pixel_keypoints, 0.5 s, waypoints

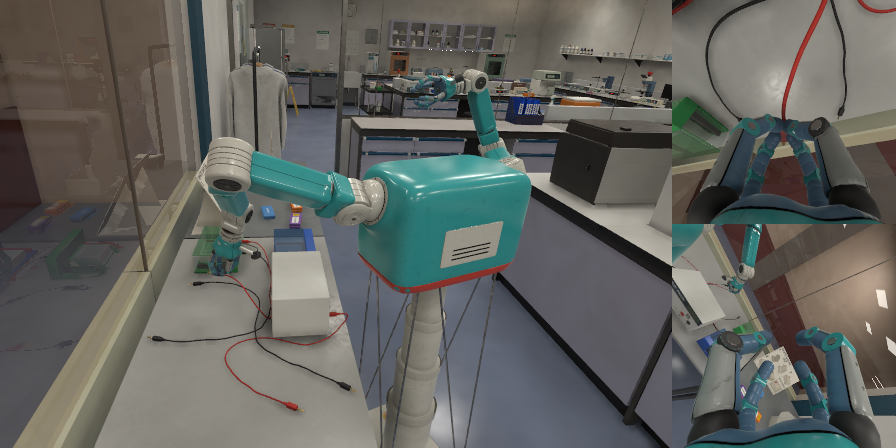R 270 -427 1372, -94 28 -21, -35 -67 66, 39, tips 0 -27 123, 26 0 123, 0 26 123, -26 0 123. L -341 142 1239, -34 83 45, 48 56 -67, 7, tips 0 7 121, 9 0 121, 0 -14 123, -13 0 123. Base. Camera 813, 5 -91 -41

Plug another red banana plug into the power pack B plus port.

R612294500586313498575298503t500500500i501500500m500501500r499500500 L408494587400543585398538578t500488493i480500486m500526484r525500484 B500500500
